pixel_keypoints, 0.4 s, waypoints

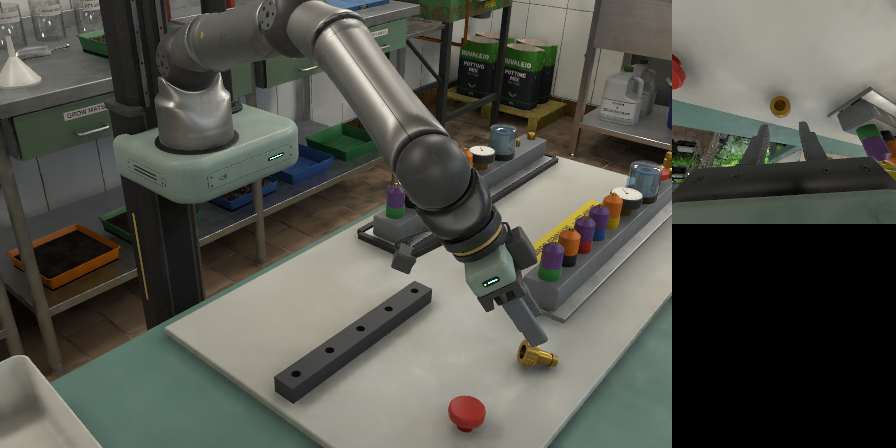R 228 113 769, 56 76 33, 13 -48 87, 40. Camera 542, 0 -88 -48

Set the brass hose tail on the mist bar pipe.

R643545505696683504689636504
